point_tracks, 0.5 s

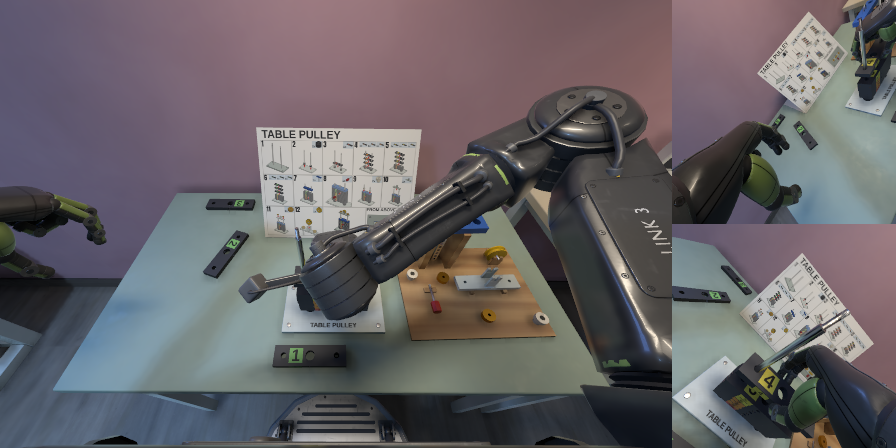R -10 94 483, 9 59 80, -14 -79 60, 34, tips 15 20 124, 24 70 125, 7 68 125, -10 43 56, -22 42 51. L -392 41 370, 0 66 75, -43 67 -60, 53, tips 15 -13 124, 24 -81 125, 7 -81 125, -10 -40 66, -21 -39 59. Base. Head 0 49. Camera 583, 0 -66 -75
0: (321.9, 237.8, 0.387)
1: (331.7, 285.0, 0.467)
2: (328.1, 259.6, 0.499)
3: (0.015, 0.020, 0.124)
4: (0.024, 0.070, 0.125)
5: (0.007, 0.068, 0.125)
6: (-0.010, 0.043, 0.056)
7: (-0.022, 0.042, 0.051)
10: (-16.7, 188.6, 0.280)
11: (40.9, 270.4, 0.348)
12: (93.8, 233.7, 0.391)
13: (0.015, -0.013, 0.124)
14: (0.024, -0.081, 0.125)
15: (0.007, -0.081, 0.125)
16: (-0.010, -0.040, 0.066)
17: (-0.021, -0.039, 0.059)
base: (0.000, 0.000, 0.000)
head: (0.001, 0.848)

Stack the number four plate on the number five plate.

0: (322.8, 250.7, 0.412)
1: (331.4, 289.7, 0.497)
2: (328.9, 271.7, 0.520)
3: (0.017, 0.048, 0.116)
4: (0.022, 0.057, 0.122)
5: (0.005, 0.054, 0.120)
6: (-0.010, 0.042, 0.057)
7: (-0.021, 0.042, 0.051)
10: (-16.9, 188.4, 0.280)
11: (40.8, 270.3, 0.348)
12: (93.7, 233.6, 0.391)
